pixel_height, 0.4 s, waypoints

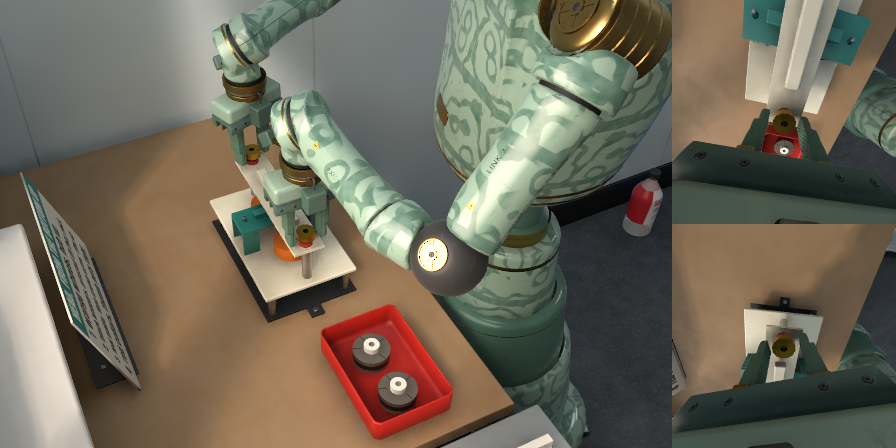R -142 906 1125, 1 100 -1, 70 0 71, 40. L -46 906 926, -1 100 0, 90 0 43, 40. Base. Camera 1059, 0 69 72, 100 0 0

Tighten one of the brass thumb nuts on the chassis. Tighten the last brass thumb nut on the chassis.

R251150153500387501500 L305232153501387499500 B500500500
